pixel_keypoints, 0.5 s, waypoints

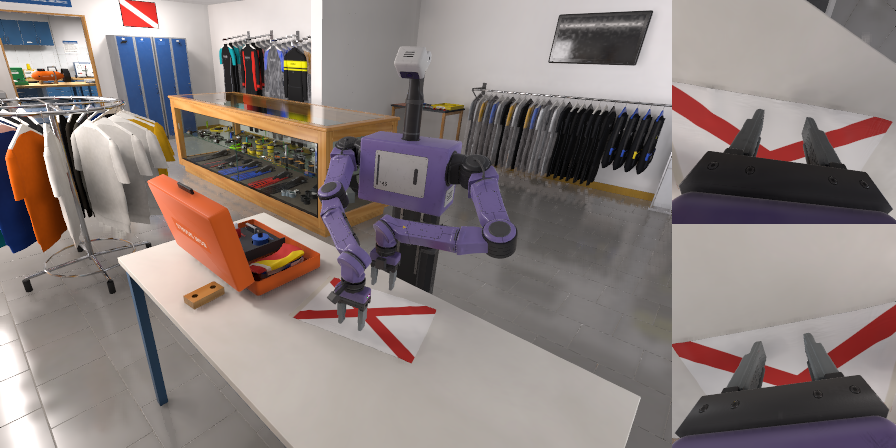R 46 290 1122, -2 91 41, -87 -22 44, 54. L 163 206 1314, -2 91 41, 88 21 -43, 54. Base. Camera 776, 2 -91 -41

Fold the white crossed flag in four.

R515611514525666513502653513 L546556513553605513535596513
